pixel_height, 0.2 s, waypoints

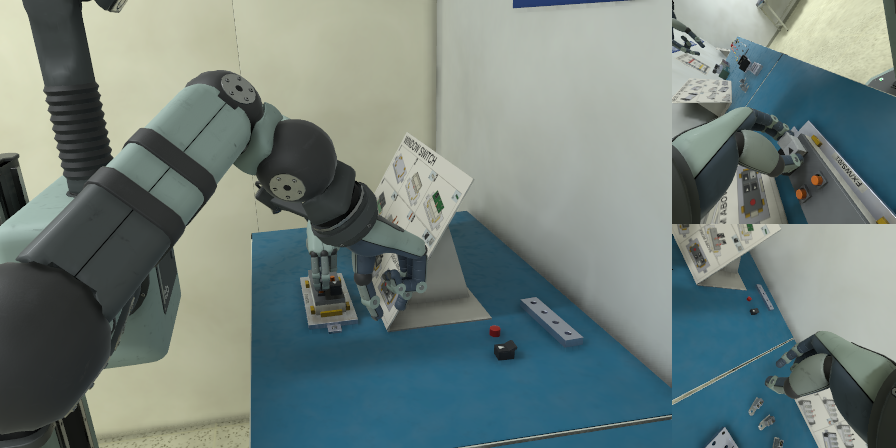R 40 284 513, 1 100 0, 88 -1 48, 8, tips 12 25 105, 13 54 105, 5 36 62, -8 34 55. L -55 448 912, 0 100 -1, -13 1 99, 21, tips 12 -22 104, 19 -56 105, 5 -56 105, -9 -36 46. Base. Camera 517, -2 35 94, 100 6 0

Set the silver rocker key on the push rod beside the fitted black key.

R388303233500500500499t500500500i500500500m500500500r500500500 L320282063500500500485t501486496i499507498m500507497r500500500 B500500500
